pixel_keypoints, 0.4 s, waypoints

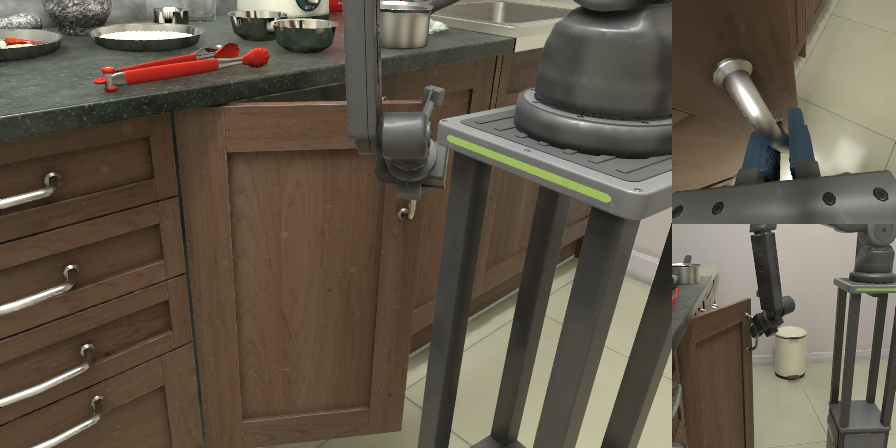R 122 -67 899, 19 23 95, 97 11 -22, 11. Camera 1052, 3 -89 -45

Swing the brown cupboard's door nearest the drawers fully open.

R559422407579467408592473404
